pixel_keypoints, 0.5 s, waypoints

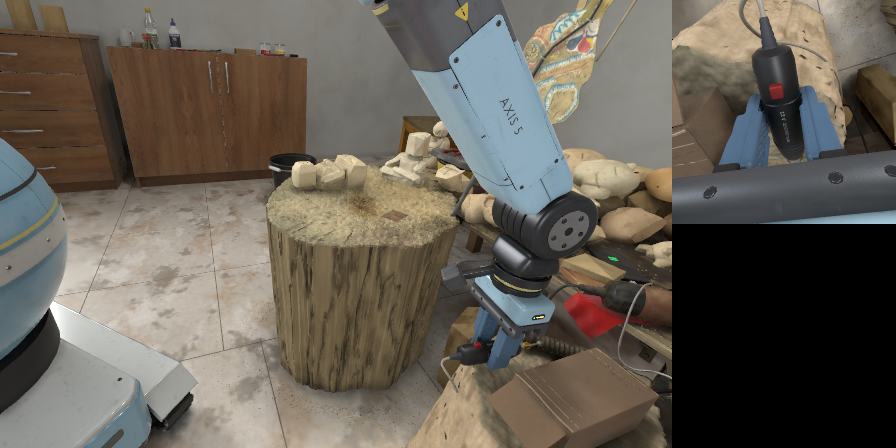R 231 188 495, -6 89 45, -23 -45 86, 30. Camera 818, 6 -89 -45

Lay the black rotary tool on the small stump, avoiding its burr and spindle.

R691605498670709525661692473
